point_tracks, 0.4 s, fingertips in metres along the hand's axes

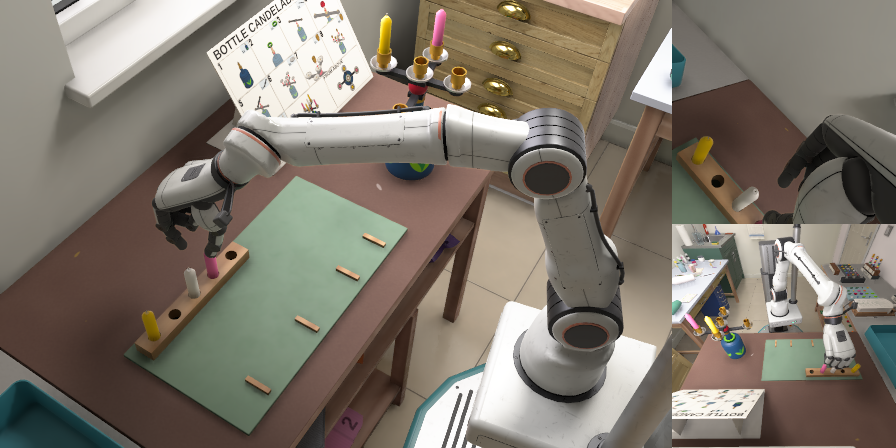R -247 37 1306, 0 67 75, -95 -23 21, 18, tips 21 39 176, 22 94 178, 9 61 105, -14 57 94, -30 56 85. Camera 1934, 1 -66 -75
0: (183.8, 196.5, 1.216)
1: (204.1, 246.4, 1.302)
2: (184.5, 241.3, 1.310)
3 thumb: (0.021, 0.039, 0.176)
4 index: (0.022, 0.094, 0.178)
5 middle: (0.009, 0.061, 0.105)
6 ring: (-0.014, 0.057, 0.094)
7 little: (-0.030, 0.056, 0.085)

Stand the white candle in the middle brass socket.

0: (174.0, 211.5, 1.216)
1: (194.5, 260.5, 1.302)
2: (174.9, 255.5, 1.309)
3 thumb: (0.021, 0.038, 0.176)
4 index: (0.022, 0.093, 0.178)
5 middle: (0.009, 0.061, 0.106)
6 ring: (-0.014, 0.057, 0.093)
7 little: (-0.030, 0.056, 0.084)
